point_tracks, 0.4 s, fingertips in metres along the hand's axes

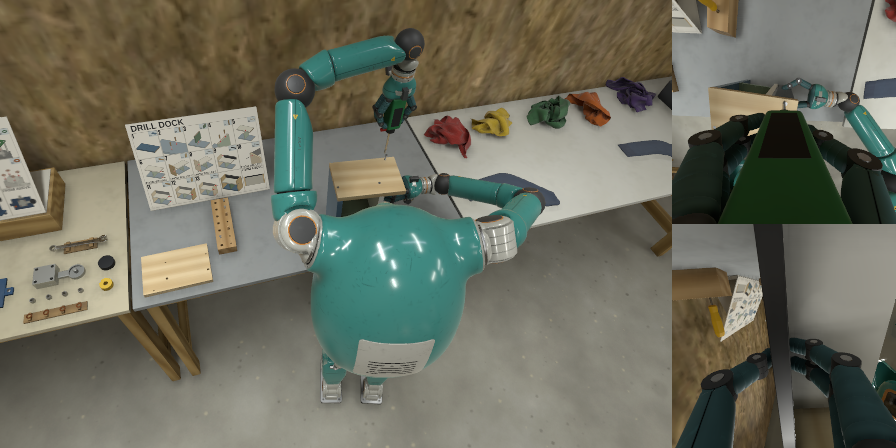R 145 -117 1455, -98 9 -18, 18 79 -58, 9, tips 0 -14 145, 12 11 145, -12 12 145. L 159 -294 1222, -7 58 81, 96 -19 22, 35, tips 0 26 144, 12 -26 146, -12 -25 146. Base. Camera 1235, 7 -58 -81
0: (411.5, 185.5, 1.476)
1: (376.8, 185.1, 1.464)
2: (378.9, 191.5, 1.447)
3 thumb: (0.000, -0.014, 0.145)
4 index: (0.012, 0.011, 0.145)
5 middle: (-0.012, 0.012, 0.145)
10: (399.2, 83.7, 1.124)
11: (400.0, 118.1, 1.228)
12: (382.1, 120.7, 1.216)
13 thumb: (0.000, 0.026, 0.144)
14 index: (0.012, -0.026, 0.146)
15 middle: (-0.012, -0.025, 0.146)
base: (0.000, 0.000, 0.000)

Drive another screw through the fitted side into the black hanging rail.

0: (411.8, 185.7, 1.478)
1: (377.5, 186.3, 1.462)
2: (378.9, 190.7, 1.450)
3 thumb: (0.000, 0.024, 0.119)
4 index: (0.012, -0.026, 0.121)
5 middle: (-0.012, -0.019, 0.126)
10: (399.3, 83.5, 1.123)
11: (397.8, 118.3, 1.225)
12: (384.5, 120.2, 1.216)
13 thumb: (0.000, -0.017, 0.119)
14 index: (0.012, 0.009, 0.130)
15 middle: (-0.012, 0.010, 0.130)
